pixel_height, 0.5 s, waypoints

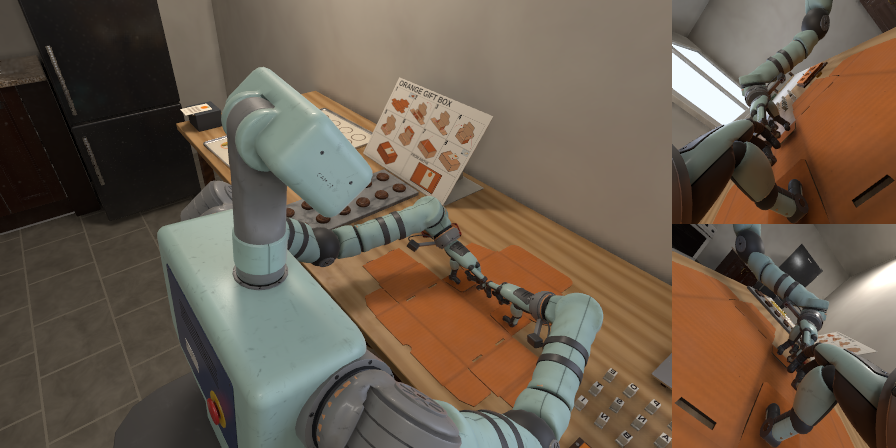R 366 739 648, -18 93 33, -46 -38 80, 31, tips 13 10 91, 13 70 91, 5 37 63. L 321 739 713, 24 93 -29, -58 38 72, 31, tips 13 -10 91, 13 -70 91, 5 -37 63. Base. Camera 757, 0 61 79, 100 0 0

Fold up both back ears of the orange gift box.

R514300075491500495499t500500499i500500500m500500500 L460261074508500506499t499500499i500500500m500500500
